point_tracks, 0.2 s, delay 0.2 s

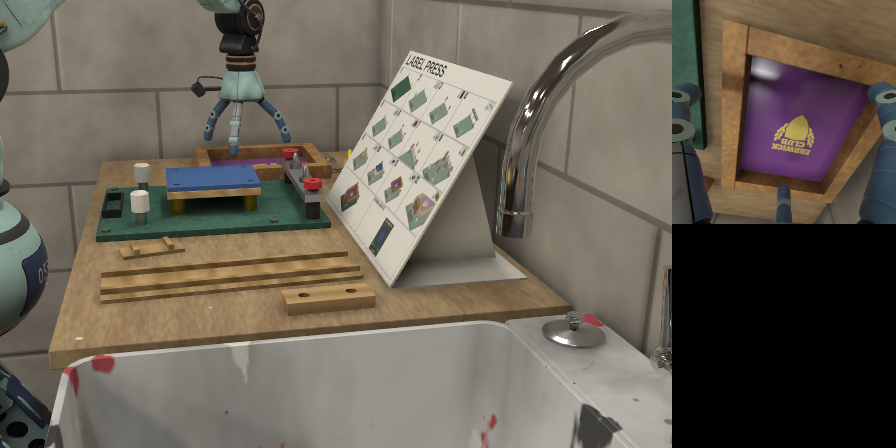R -189 -163 1595, -1 95 30, 7 -30 95, 142, tips 0 -95 139, 83 48 138, -82 47 138. Base. Camera 391, 1 -95 -30
0: (240.5, 83.6, 1.559)
1: (234.2, 151.2, 1.518)
2: (249.2, 135.4, 1.672)
3: (0.000, -0.095, 0.139)
4: (0.083, 0.048, 0.138)
5: (-0.082, 0.047, 0.138)
base: (0.000, 0.000, 0.000)

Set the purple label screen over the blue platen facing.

0: (255.9, 87.6, 1.619)
1: (262.0, 153.0, 1.580)
2: (252.8, 137.1, 1.731)
